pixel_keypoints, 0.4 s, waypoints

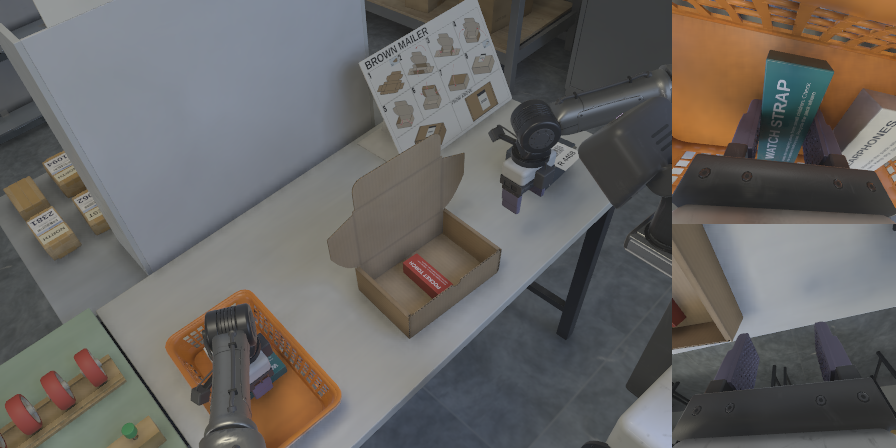R 377 -56 1130, 12 68 72, 79 -50 34, 62. L -153 291 1057, 12 68 72, -62 -51 59, 44. Base. Camera 1743, -12 -68 -72

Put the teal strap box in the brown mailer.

R693388500671472500698442500 L397657466406697465421723472
